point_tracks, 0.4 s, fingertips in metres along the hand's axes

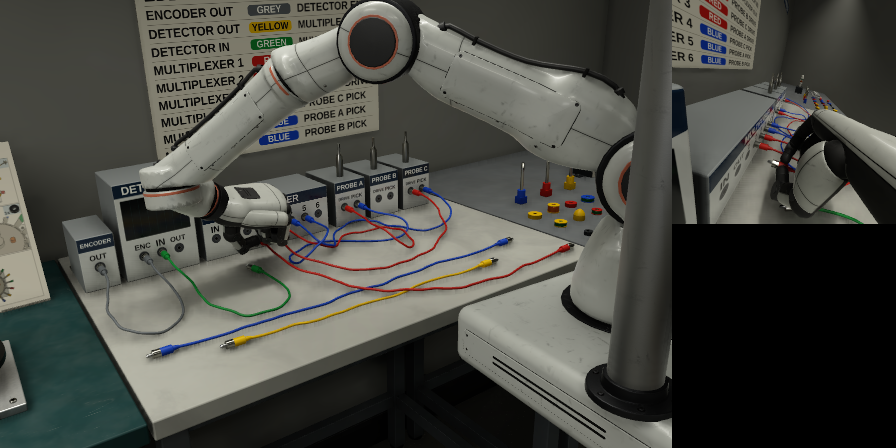R -141 38 1221, 7 66 74, 84 -44 31, 0, tips 25 50 155, 26 77 157, 10 64 90, -14 61 80, -31 59 73. Base. Camera 482, -4 -94 -34
0: (253.0, 200.0, 1.132)
1: (258.8, 244.4, 1.218)
2: (267.7, 239.8, 1.224)
3 thumb: (0.025, 0.050, 0.155)
4 index: (0.026, 0.077, 0.157)
5 middle: (0.010, 0.064, 0.090)
6 ring: (-0.014, 0.061, 0.080)
7 little: (-0.031, 0.059, 0.073)
base: (0.000, 0.000, 0.000)

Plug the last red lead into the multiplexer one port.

0: (249.7, 195.1, 1.154)
1: (255.0, 240.4, 1.237)
2: (263.5, 235.7, 1.245)
3 thumb: (0.025, 0.055, 0.153)
4 index: (0.027, 0.072, 0.155)
6 ring: (-0.015, 0.062, 0.080)
7 little: (-0.030, 0.059, 0.073)
